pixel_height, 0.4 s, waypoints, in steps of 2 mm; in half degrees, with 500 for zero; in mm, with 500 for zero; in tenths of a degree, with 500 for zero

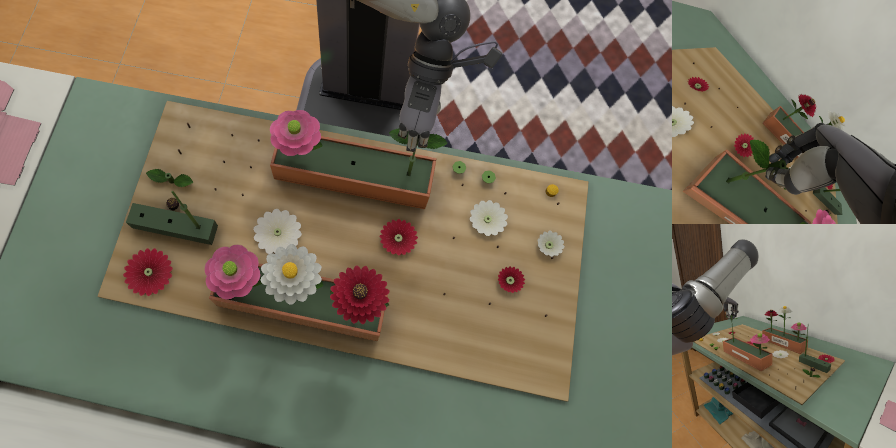R 121 865 442, 0 100 0, -32 0 -95, 5, tips 13 29 104, 20 45 106, 6 47 106, -9 36 48. Base. Camera 1859, -1 95 32, 100 1 0

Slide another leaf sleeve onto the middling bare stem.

R417140491500500500495t500506498i499497499m499495498r500500500 B500500500
